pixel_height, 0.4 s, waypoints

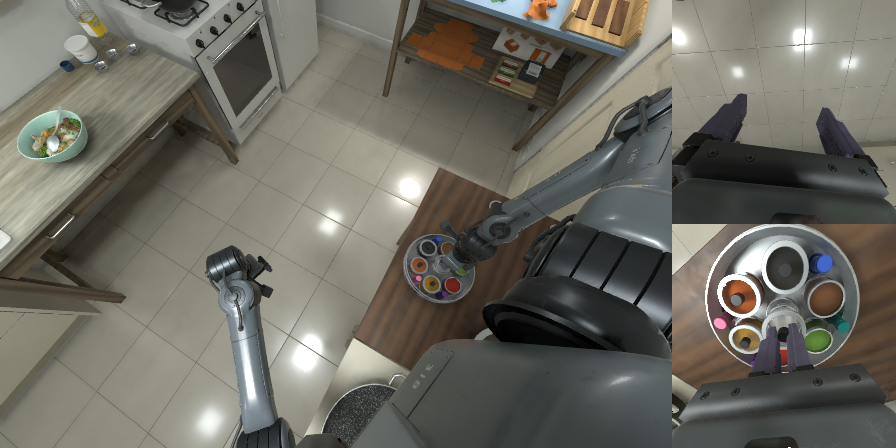R 355 846 196, 0 100 0, 76 0 65, 15. L -240 792 130, 0 100 0, -69 0 -72, 94. Base. Camera 940, 0 93 36, 100 0 0

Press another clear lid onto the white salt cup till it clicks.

R443263073500500500494 L253279149 B500500500
